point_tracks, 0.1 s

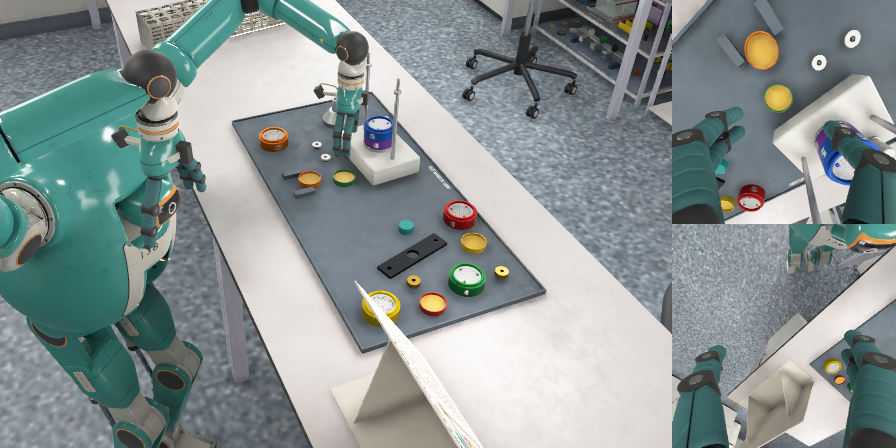R -256 -23 1160, -1 76 65, 32 -61 72, 126, tips 0 -75 146, 12 74 147, -12 74 147. L 29 -201 1744, -3 76 65, 27 -62 74, 89, tips 0 54 145, 12 -52 147, -12 -52 147. Base. Camera 1108, 1 -76 -65
0: (161.1, 145.1, 1.082)
1: (148.7, 237.6, 1.108)
2: (193.5, 181.7, 1.213)
3: (0.000, -0.075, 0.146)
4: (0.012, 0.074, 0.147)
5: (-0.012, 0.074, 0.147)
10: (349.1, 93.5, 1.666)
11: (352.9, 125.7, 1.784)
12: (341.2, 150.5, 1.704)
13: (0.000, 0.054, 0.145)
14: (0.012, -0.052, 0.147)
15: (-0.012, -0.052, 0.147)
base: (0.000, 0.000, 0.000)

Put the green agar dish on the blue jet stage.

0: (160.9, 145.0, 1.082)
1: (148.6, 237.4, 1.107)
2: (193.4, 181.6, 1.213)
10: (347.4, 104.2, 1.678)
11: (348.1, 135.2, 1.798)
12: (343.0, 161.2, 1.715)
14: (0.012, -0.053, 0.146)
15: (-0.012, -0.053, 0.147)
